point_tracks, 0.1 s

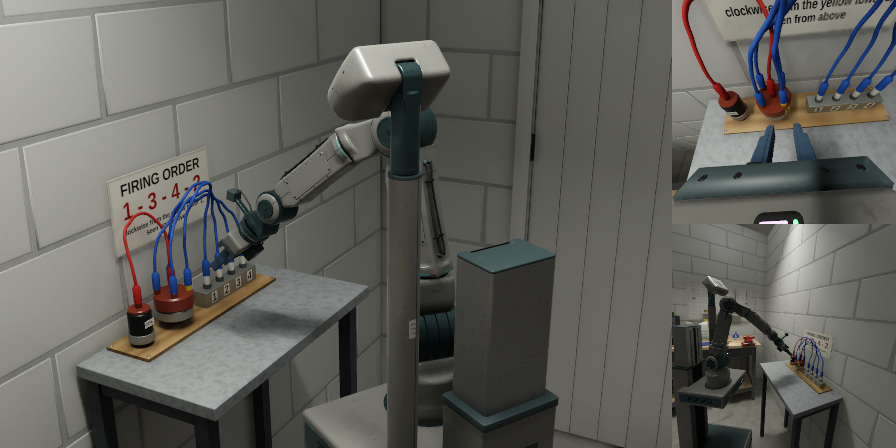R -258 85 1792, -61 54 58, 50 -31 81, 26. Base. Camera 850, -2 -94 -33
0: (249.1, 231.9, 1.723)
1: (213.7, 264.4, 1.774)
2: (226.2, 257.3, 1.811)
base: (0.000, 0.000, 0.000)

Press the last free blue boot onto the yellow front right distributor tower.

0: (253.2, 230.3, 1.715)
1: (217.0, 262.4, 1.766)
2: (229.5, 255.4, 1.803)
